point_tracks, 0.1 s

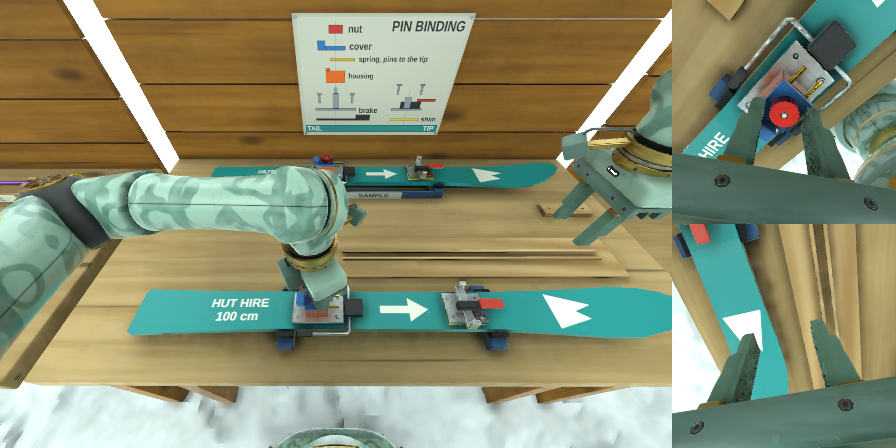R 388 2 413, 0 66 75, 1 -75 66, 46. L -32 117 428, 0 66 75, 50 65 -57, 33. Base. Head 0 49. Camera 508, 0 -66 -75
0: (639.7, 162.0, 0.323)
1: (586.3, 240.2, 0.391)
2: (561.3, 209.6, 0.435)
10: (310.4, 251.3, 0.338)
11: (323.4, 305.6, 0.412)
12: (308.9, 280.1, 0.443)
base: (0.000, 0.000, 0.000)
head: (0.001, 0.850)

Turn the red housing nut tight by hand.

0: (639.8, 162.0, 0.323)
1: (586.4, 240.2, 0.391)
2: (561.4, 209.6, 0.435)
10: (310.7, 252.6, 0.339)
11: (323.5, 306.5, 0.414)
12: (309.1, 281.1, 0.445)
